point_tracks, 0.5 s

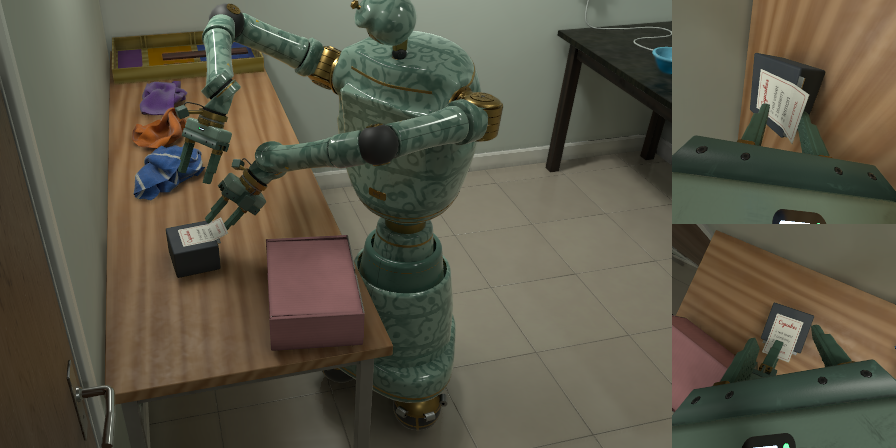R -336 -122 1691, -32 94 15, -79 -35 50, 74. L -294 -4 1761, -67 73 17, 66 46 60, 40. Base. Camera 1083, 1 -83 -56
0: (209.1, 124.1, 1.673)
1: (208.3, 178.4, 1.668)
2: (180.9, 166.0, 1.714)
10: (247.8, 186.0, 1.740)
11: (225.8, 227.0, 1.779)
12: (207.5, 215.8, 1.743)
base: (0.000, 0.000, 0.000)

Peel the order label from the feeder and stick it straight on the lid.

0: (209.1, 124.2, 1.673)
1: (208.2, 178.5, 1.668)
2: (180.9, 166.1, 1.715)
10: (247.2, 179.3, 1.730)
11: (219.1, 216.9, 1.757)
12: (213.0, 213.2, 1.745)
